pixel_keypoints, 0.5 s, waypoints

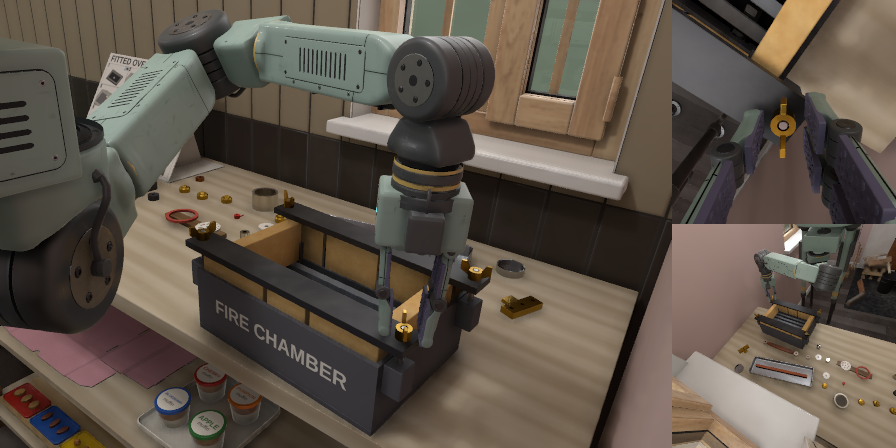R 73 99 540, -6 91 41, 100 9 -4, 29. Base. Camera 463, 6 -91 -41

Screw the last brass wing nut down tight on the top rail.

R583484501559639500579642502 B500500500
